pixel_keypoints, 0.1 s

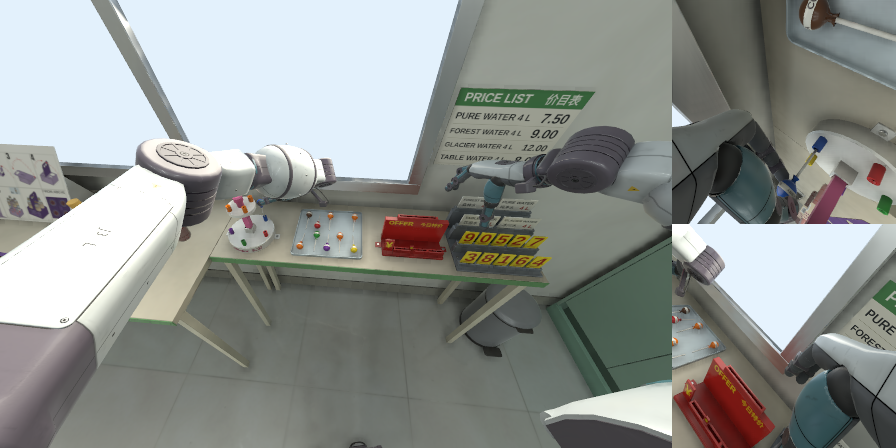R 360 -57 613, -3 60 80, -30 -77 57, 119, tips 21 -14 152, 30 130 154, 6 130 154. L -268 -84 825, -88 43 -19, 31 24 -92, 10, tips 22 -37 153, 23 -79 155, 9 -55 81. Base. Camera 678, 0 -68 -74

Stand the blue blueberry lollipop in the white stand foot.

R655416500t500500500i500500500m500500500 L456446502427466509427465496t501495499i501505499m500500500 B500500500
